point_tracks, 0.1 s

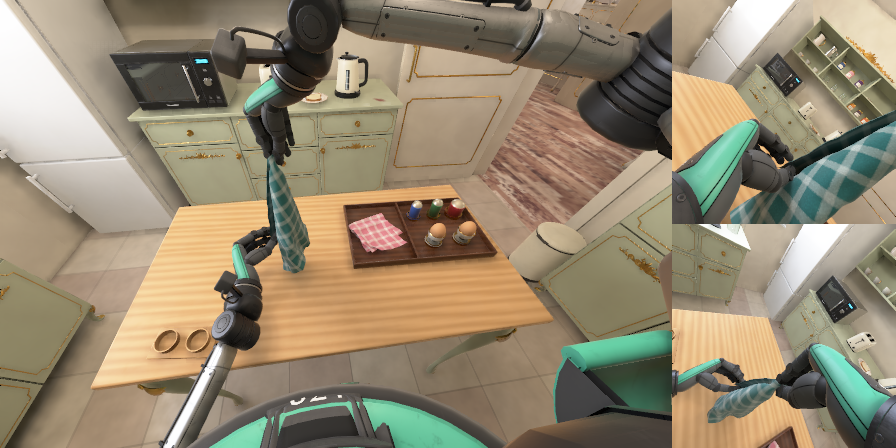R -107 -119 399, 0 68 73, -79 -44 42, 0, tips 13 43 125, 24 48 125, 4 50 125, -12 47 122, -28 49 109. L -154 23 539, 54 -56 63, 84 40 -37, 7, tips 15 -35 125, 21 -55 126, 4 -59 125, -13 -55 122, -28 -60 109. Base. Head -8 46. Camera 566, 0 -68 -74
0: (257.8, 78.8, 0.312)
1: (278.9, 158.3, 0.395)
2: (271.3, 154.7, 0.404)
3: (0.013, 0.043, 0.125)
4: (0.024, 0.048, 0.125)
5: (0.004, 0.050, 0.125)
6: (-0.012, 0.047, 0.122)
7: (-0.028, 0.049, 0.109)
10: (229.4, 266.7, 0.464)
11: (275.1, 234.9, 0.534)
12: (266.7, 230.2, 0.544)
13: (0.015, -0.035, 0.125)
14: (0.021, -0.055, 0.126)
15: (0.004, -0.059, 0.125)
16: (-0.013, -0.055, 0.122)
17: (-0.028, -0.060, 0.109)
base: (0.000, 0.000, 0.000)
head: (-0.140, 0.804)

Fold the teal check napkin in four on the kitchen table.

0: (257.8, 78.8, 0.312)
1: (278.8, 158.3, 0.395)
2: (271.2, 154.7, 0.404)
3: (0.017, 0.064, 0.116)
4: (0.020, 0.037, 0.121)
5: (0.004, 0.044, 0.123)
10: (229.4, 266.7, 0.464)
11: (273.9, 234.2, 0.536)
12: (267.8, 230.8, 0.543)
13: (0.015, -0.040, 0.125)
14: (0.021, -0.048, 0.125)
15: (0.004, -0.054, 0.125)
16: (-0.013, -0.049, 0.122)
17: (-0.028, -0.054, 0.109)
